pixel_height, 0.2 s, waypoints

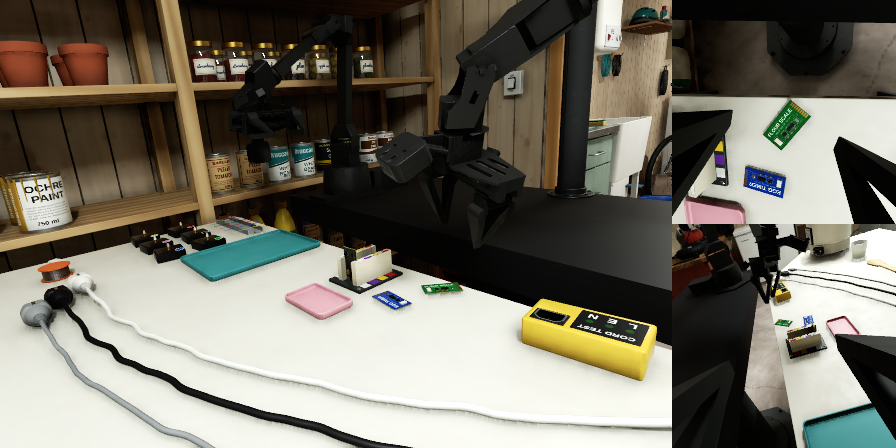R -99 24 800, 54 34 -77, -82 0 -57, 66. L 148 158 511, -2 96 28, 38 27 -89, 66. Camera 248, -2 26 97, 100 9 0

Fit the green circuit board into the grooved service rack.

R285132224500500500500 L453236077484523502500
